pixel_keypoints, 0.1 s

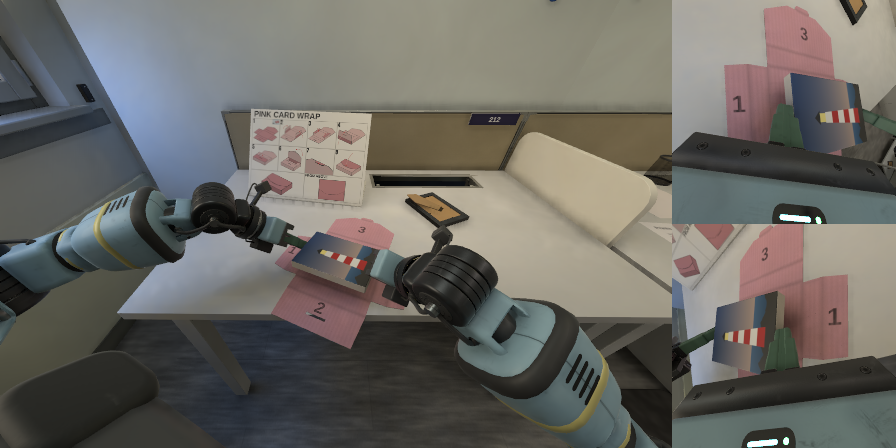R 90 100 467, -23 14 96, 88 45 15, 0. L -84 48 538, 63 37 69, 72 8 -69, 0. Base. Camera 1179, 0 -79 -61

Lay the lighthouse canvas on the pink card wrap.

R573579572537567553547575555 L429508548472534542467533541 B500500500
